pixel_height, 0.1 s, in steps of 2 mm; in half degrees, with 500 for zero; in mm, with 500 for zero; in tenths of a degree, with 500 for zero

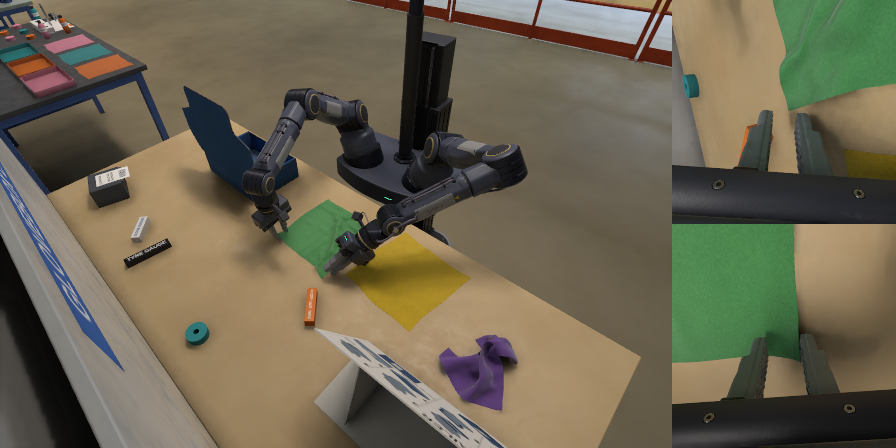R -231 850 838, 9 99 11, -70 14 -70, 28. L -68 843 677, -76 62 -20, 59 79 17, 19. Base. Camera 1675, -4 70 71, 100 6 0

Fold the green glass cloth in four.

R278232412494500505502 L331270416500500500503 B500500500
